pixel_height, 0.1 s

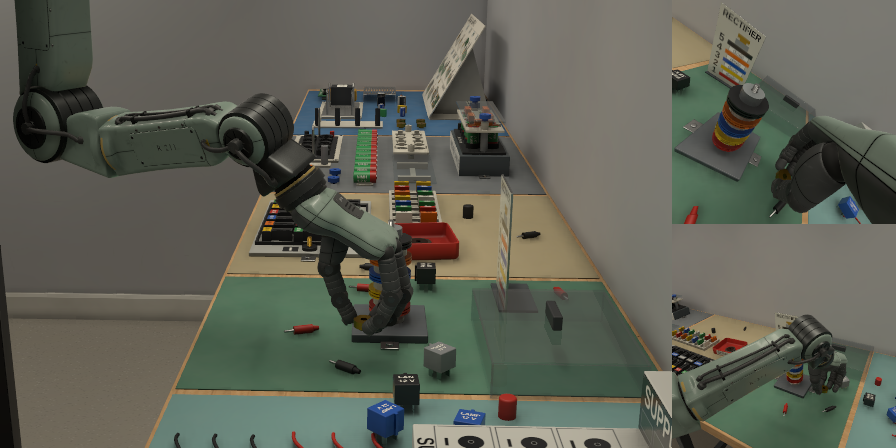R 32 452 1124, 0 100 0, 99 0 -17, 15, tips 20 40 147, 27 73 149, 5 77 150, -17 70 146. Camera 515, 0 29 96, 100 0 0

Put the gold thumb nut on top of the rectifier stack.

R361272115500500501485t501514496i499492498m501492498r500501500
